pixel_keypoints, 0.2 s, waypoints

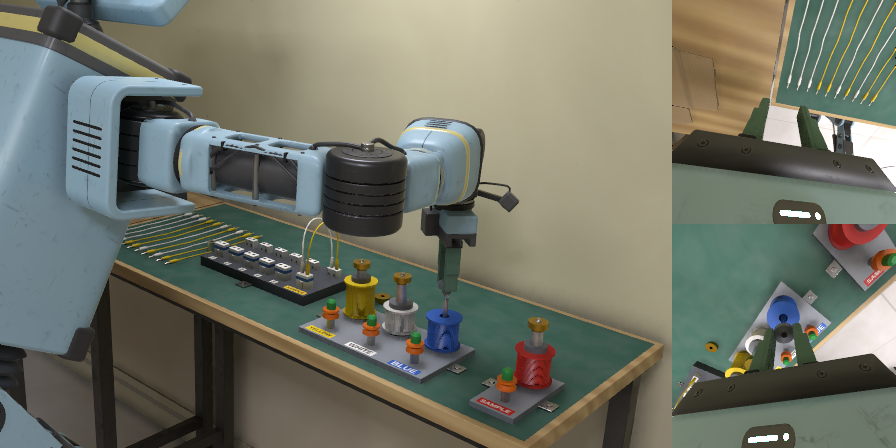R 174 87 1322, -3 95 30, 13 30 -94, 25. L -507 -130 1816, -4 95 30, 73 24 -64, 39. Base. Camera 605, 3 -95 -30

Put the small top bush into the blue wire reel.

R614481502607587494610594511 L263326500273412500258405500 B500500500
